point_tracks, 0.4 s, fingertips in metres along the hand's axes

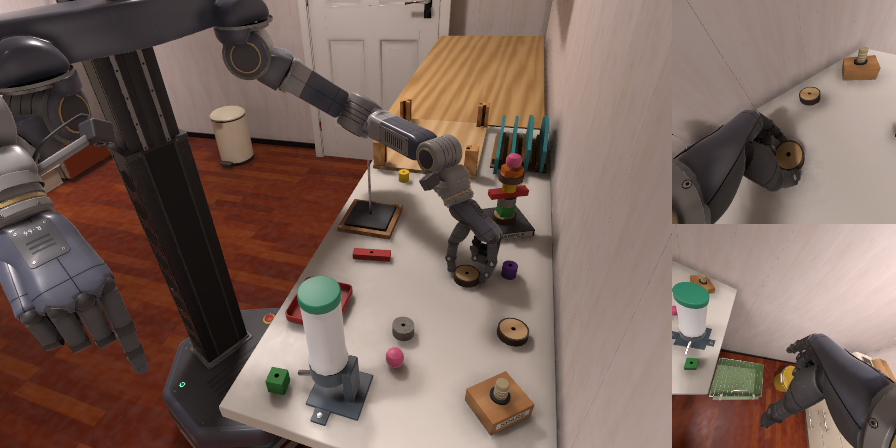R -231 112 450, 8 81 59, 71 36 -60, 72, tips 15 -12 123, 15 105 124, 6 43 74, -10 40 66, -21 39 59. L 260 92 844, -13 94 30, -83 -27 49, 31, tips 15 -13 125, 15 -73 126, 6 -44 74, -10 -40 66, -21 -39 60. Base. Camera 609, -8 -81 -59
0: (60.1, 240.6, 0.380)
1: (95.3, 309.6, 0.477)
2: (131.5, 355.0, 0.423)
3 thumb: (0.015, -0.012, 0.123)
4 index: (0.015, 0.105, 0.124)
5 middle: (0.006, 0.043, 0.074)
6 ring: (-0.010, 0.040, 0.066)
7 little: (-0.021, 0.039, 0.059)
10: (483.0, 211.7, 0.808)
11: (456.0, 266.1, 0.857)
12: (481.3, 274.7, 0.832)
13 thumb: (0.015, -0.013, 0.125)
14 index: (0.015, -0.073, 0.126)
15 middle: (0.006, -0.044, 0.074)
16 ring: (-0.010, -0.040, 0.066)
17 little: (-0.021, -0.039, 0.060)
base: (0.000, 0.000, 0.000)

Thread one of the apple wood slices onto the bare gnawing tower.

0: (60.3, 240.6, 0.380)
1: (95.6, 309.7, 0.477)
2: (131.7, 355.0, 0.423)
4 index: (0.016, 0.106, 0.124)
10: (484.1, 203.6, 0.797)
11: (461.0, 260.7, 0.841)
12: (477.9, 266.2, 0.825)
13 thumb: (0.016, -0.030, 0.122)
14 index: (0.017, -0.059, 0.122)
15 middle: (0.006, -0.044, 0.070)
16 ring: (-0.010, -0.040, 0.062)
17 little: (-0.020, -0.040, 0.056)
